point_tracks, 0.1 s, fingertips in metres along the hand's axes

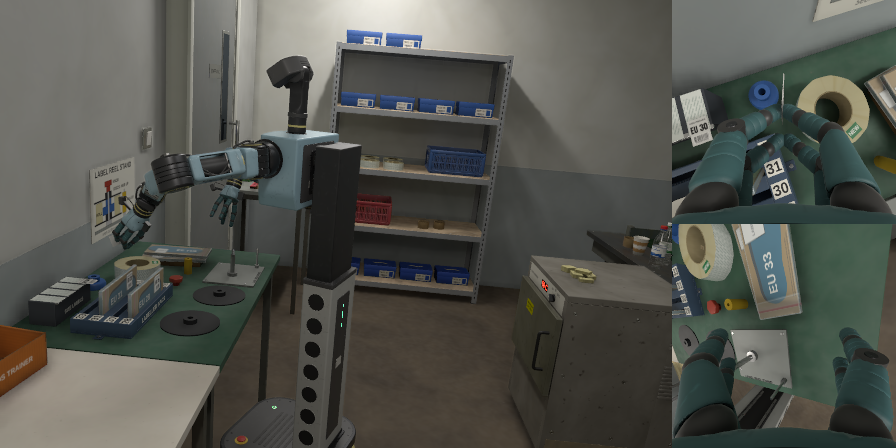R -444 -19 2168, -28 94 -18, 12 22 97, 112, tips 19 -66 131, 19 66 131, -19 66 131, -19 -66 131. L -685 57 1798, -57 70 42, 40 -20 89, 0, tips 19 4 131, 19 -7 131, -19 -6 130, -19 5 130. Base. Camera 1533, 8 -97 -25
0: (230.8, 189.4, 2.189)
1: (215.6, 214.2, 2.104)
2: (226.2, 221.7, 2.232)
3 thumb: (0.019, -0.066, 0.131)
4 index: (0.019, 0.066, 0.131)
5 middle: (-0.019, 0.066, 0.131)
6 ring: (-0.019, -0.066, 0.131)
10: (138.7, 214.4, 1.748)
11: (125.1, 240.1, 1.807)
12: (120.5, 241.5, 1.789)
13 thumb: (0.019, 0.004, 0.131)
14 index: (0.019, -0.007, 0.131)
15 middle: (-0.019, -0.006, 0.130)
16 ring: (-0.019, 0.005, 0.130)
base: (0.000, 0.000, 0.000)

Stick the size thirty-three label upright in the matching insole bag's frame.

0: (230.9, 189.4, 2.189)
1: (215.6, 214.1, 2.104)
2: (226.2, 221.7, 2.232)
5 middle: (-0.019, 0.065, 0.131)
10: (144.7, 211.3, 1.788)
11: (130.9, 238.4, 1.840)
12: (125.4, 238.1, 1.824)
13 thumb: (0.019, -0.007, 0.126)
14 index: (0.019, 0.010, 0.123)
15 middle: (-0.019, 0.008, 0.123)
16 ring: (-0.019, -0.008, 0.123)
